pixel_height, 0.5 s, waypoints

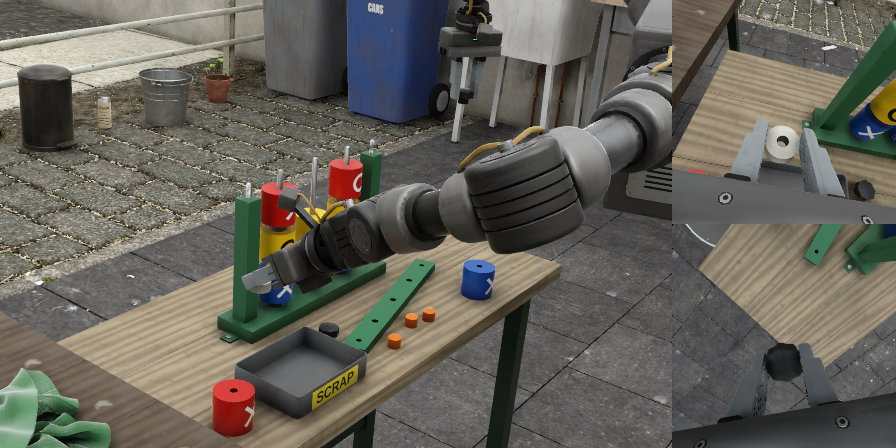R 276 455 1789, 0 100 0, -94 0 -35, 29. L -70 601 1232, -64 58 50, 61 0 79, 31. Base. Camera 783, 2 38 92, 100 -6 0

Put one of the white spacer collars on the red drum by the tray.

R463091328500500500489 L236357104500500500487 B500500500
